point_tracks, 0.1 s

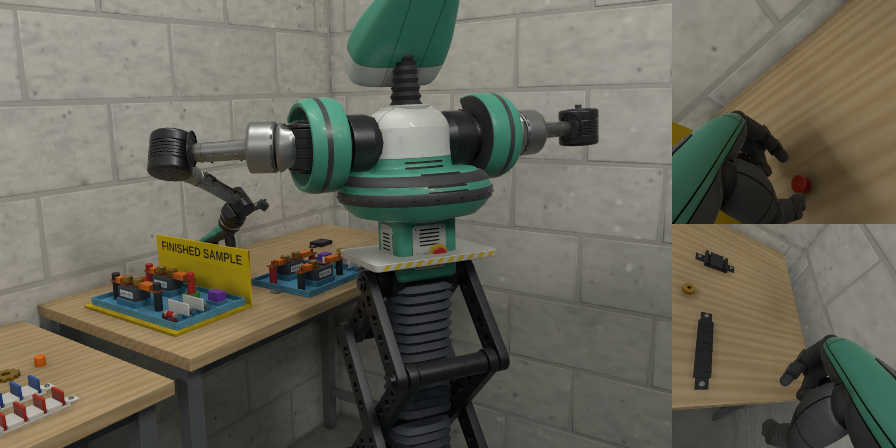R 284 -79 1886, 3 98 20, -36 -18 92, 24, tips 15 20 124, 15 74 126, 7 44 74, -10 40 66, -22 39 59. L -315 119 1742, 3 98 21, 79 11 -61, 23, tips 15 -21 124, 15 -73 125, 6 -43 74, -10 -40 66, -21 -39 60. Base. Camera 502, -3 -98 -20
0: (430.0, 156.5, 1.862)
1: (433.6, 197.6, 1.866)
2: (426.2, 195.5, 1.906)
3: (0.015, 0.020, 0.124)
4: (0.015, 0.074, 0.126)
5: (0.007, 0.044, 0.074)
6: (-0.010, 0.040, 0.066)
7: (-0.022, 0.039, 0.059)
10: (218.5, 223.7, 1.717)
11: (226.6, 267.2, 1.729)
12: (216.1, 264.9, 1.755)
13: (0.015, -0.021, 0.124)
14: (0.015, -0.073, 0.125)
15: (0.006, -0.043, 0.074)
16: (-0.010, -0.040, 0.066)
17: (-0.021, -0.039, 0.060)
base: (0.000, 0.000, 0.000)

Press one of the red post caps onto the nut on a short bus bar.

0: (430.0, 156.5, 1.862)
1: (433.5, 197.6, 1.866)
2: (426.2, 195.5, 1.906)
7: (-0.021, 0.039, 0.059)
10: (218.6, 224.6, 1.717)
11: (226.2, 268.0, 1.730)
12: (216.8, 265.9, 1.753)
13: (0.015, -0.024, 0.124)
14: (0.015, -0.069, 0.125)
15: (0.007, -0.043, 0.073)
16: (-0.010, -0.041, 0.066)
